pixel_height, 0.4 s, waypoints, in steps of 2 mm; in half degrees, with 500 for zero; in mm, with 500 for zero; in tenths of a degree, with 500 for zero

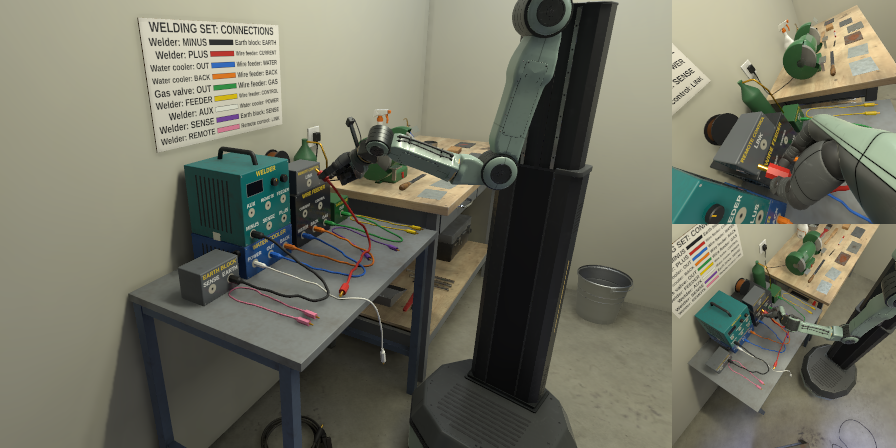R -32 396 1432, -84 52 17, 38 33 86, 6, tips 21 38 148, 21 73 150, 8 54 76, -13 52 67. Base. Camera 1480, 0 37 93, 100 0 0

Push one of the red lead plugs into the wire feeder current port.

R329203488478503457494t507540482i508462480m500499500r500499500
